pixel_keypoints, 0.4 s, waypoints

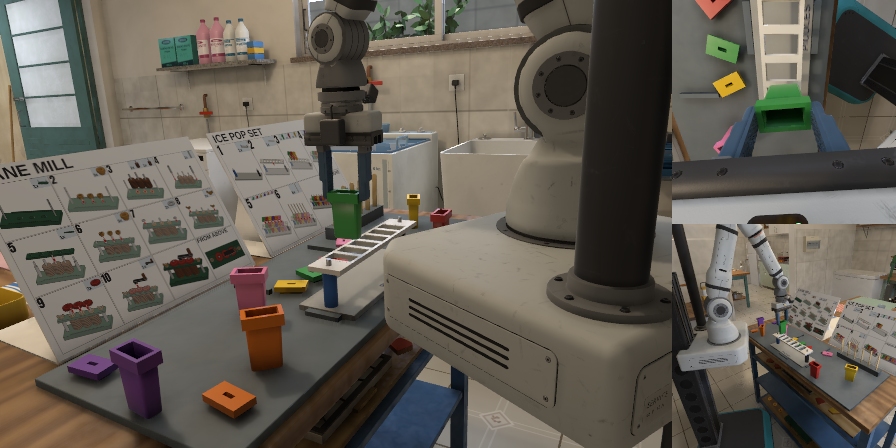R 16 -51 788, 5 96 27, 90 7 -44, 51. Base. Camera 1171, -5 -96 -26

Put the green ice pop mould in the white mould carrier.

R497341485484457485519462485
